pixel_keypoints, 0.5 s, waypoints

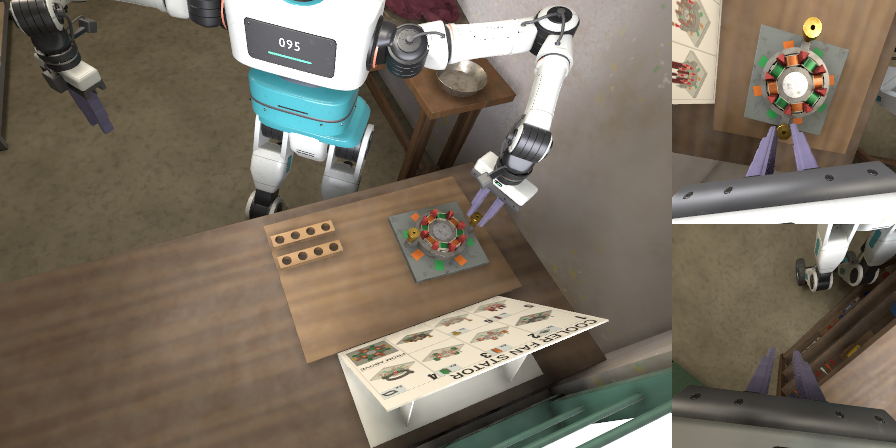R -545 -234 924, -8 51 85, 84 50 -23, 32. L 347 -20 975, -7 51 86, -64 -68 35, 25. Base. Camera 900, 8 -52 -85

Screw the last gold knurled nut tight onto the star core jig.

R240285500257341500273355500 L661444499641482496639492503 B500500500
